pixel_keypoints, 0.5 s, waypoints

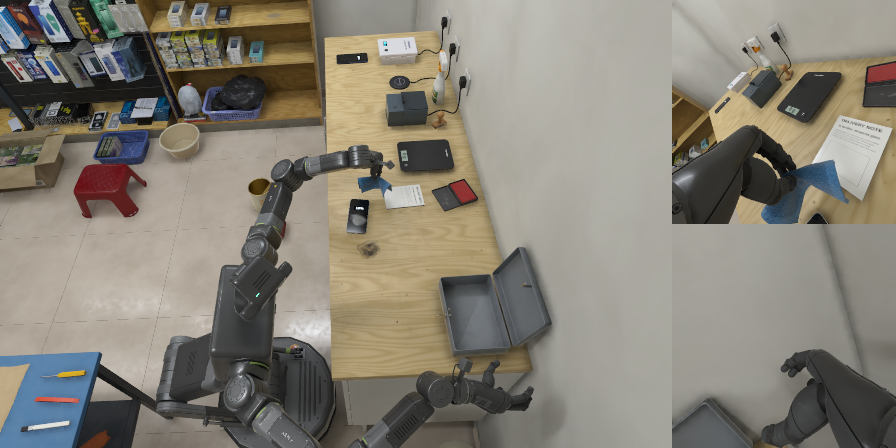R 444 390 1124, 71 -26 66, 66 59 -47, 80, tips 15 0 124, 24 94 125, 6 95 125, -10 40 66, -21 39 60. L 151 -185 1671, 10 58 81, -38 77 -50, 1, tips 16 -33 125, 24 -49 125, 7 -48 126, -10 -43 56, -22 -42 51. Base. Camera 2275, -5 -58 -81

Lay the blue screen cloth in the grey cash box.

R651765500658709498689750502t500501500i500500500m500500500r500500500l500500500 L554453421555485429558482425t501482494i497507497m498509495r499500500l500500500
